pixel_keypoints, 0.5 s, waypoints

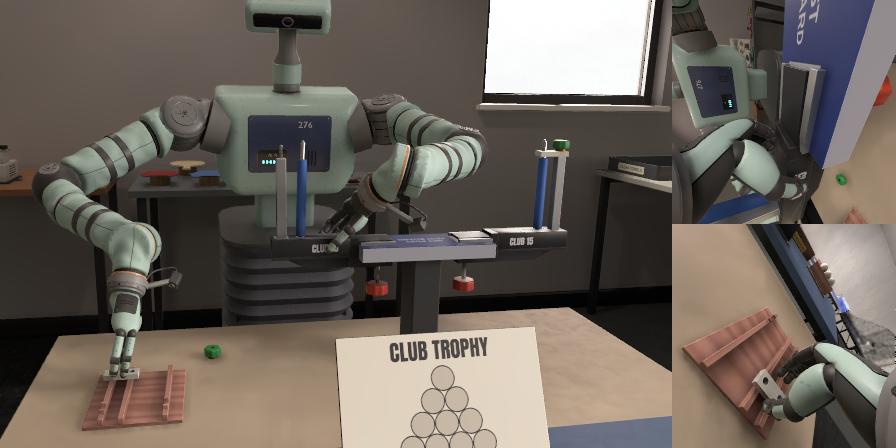R -349 230 1051, -19 96 18, 20 22 -96, 32, tips 13 17 104, 17 62 105, 3 62 105. L -14 33 1120, -67 74 4, 19 22 -96, 34, tips 13 -13 105, 19 -59 105, 4 -60 105. Base. Camera 498, 2 -98 -22

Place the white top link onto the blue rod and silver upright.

R297615503289709498285726507t500506500i500495500m500494500 L538449500494530507490522494t502465489i498522492m499511496 B500500500
